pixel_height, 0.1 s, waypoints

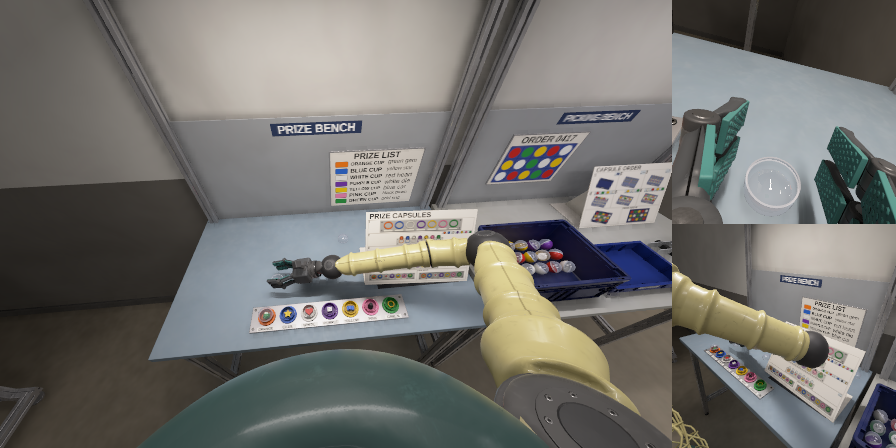R -231 756 467, -95 31 6, 6 0 100, 67. Base. Camera 826, 0 71 70, 100 0 0

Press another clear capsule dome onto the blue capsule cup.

R275274068501504504500 B500500501
